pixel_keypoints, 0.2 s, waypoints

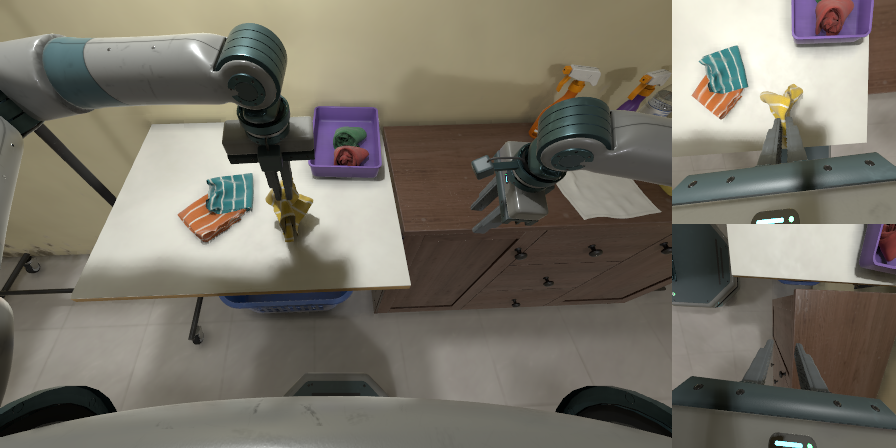R 296 -14 609, 0 37 93, 9 -92 37, 40. L -102 -62 572, -2 46 89, 100 -7 6, 9. Base. Head 0 56. Camera 1443, 0 -56 -83

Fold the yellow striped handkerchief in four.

R673447501 L437388487453449490441451492 B500500500 E501499
